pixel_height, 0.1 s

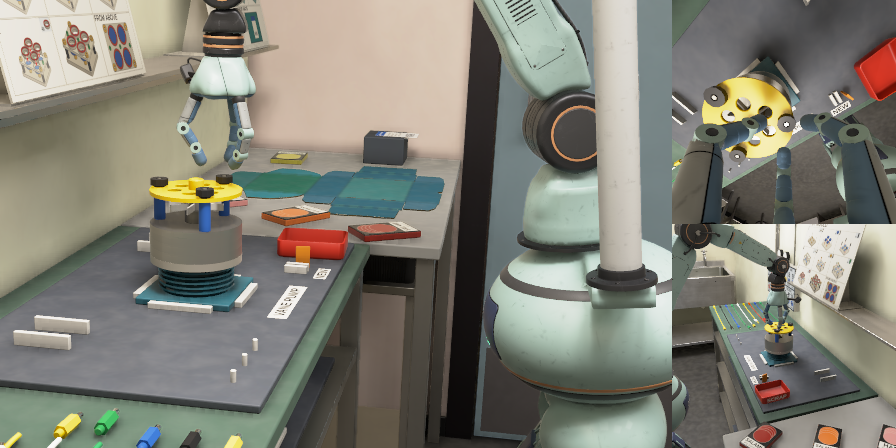R -162 251 1391, -1 100 0, 97 1 23, 44, tips 0 -30 146, 26 15 146, -26 15 147. Base. Camera 465, 1 24 97, 100 -3 0

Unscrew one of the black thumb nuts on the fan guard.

R223158209500500500501t500500500i500500500m500500500 B500500500
